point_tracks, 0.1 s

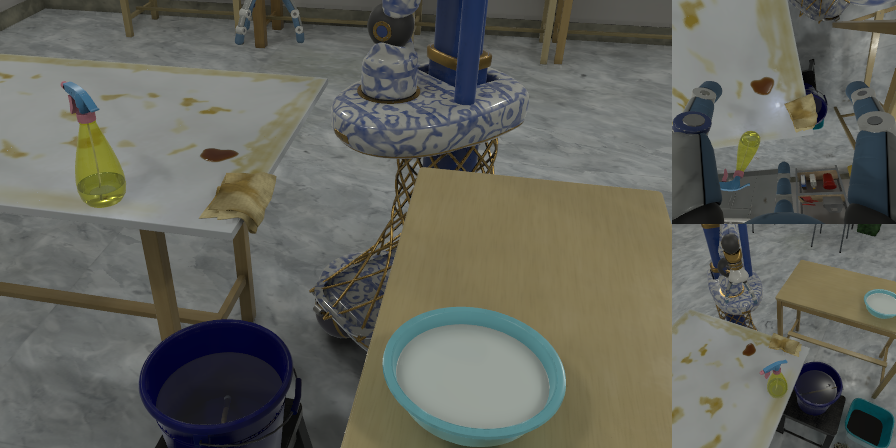R -158 -409 1493, -11 89 45, 52 44 -74, 142, tips 0 -82 147, 71 41 147, -71 41 147. Camera 1608, -1 -84 -55
0: (264.6, -26.8, 1.439)
1: (245.1, 23.4, 1.552)
2: (278.5, 41.2, 1.433)
3: (0.000, -0.082, 0.147)
4: (0.071, 0.041, 0.147)
5: (-0.071, 0.041, 0.147)

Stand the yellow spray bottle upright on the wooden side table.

0: (258.5, -13.3, 1.443)
1: (232.3, 36.4, 1.546)
2: (263.5, 53.4, 1.423)
